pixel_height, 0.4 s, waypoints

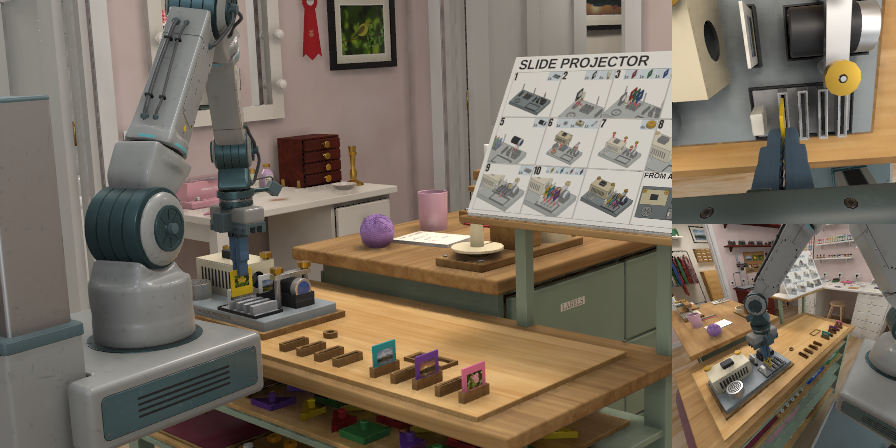R -200 388 1831, 0 100 0, 68 0 -73, 2. Base. Camera 505, -1 17 99, 100 5 0

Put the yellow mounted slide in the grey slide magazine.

R240273107500501500498 B500500500
